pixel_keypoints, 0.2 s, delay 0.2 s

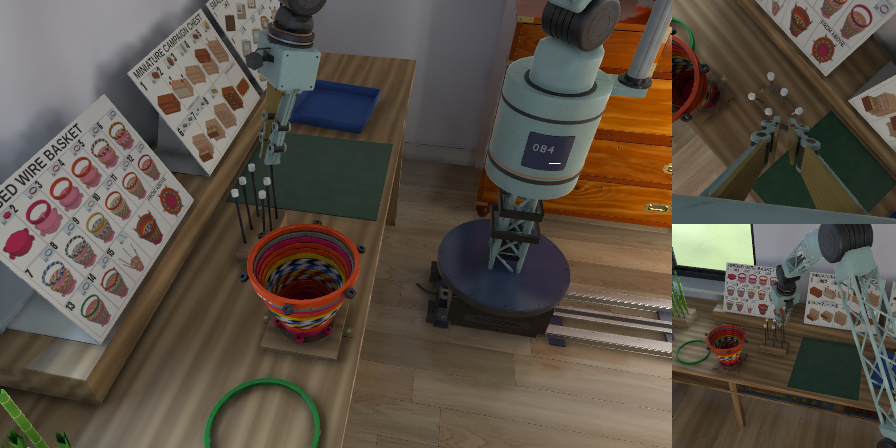R -141 -156 1125, -22 81 55, -48 -58 66, 13. Base. Camera 859, 0 -75 -66

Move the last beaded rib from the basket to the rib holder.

R443318505437398508433392501 B500500500
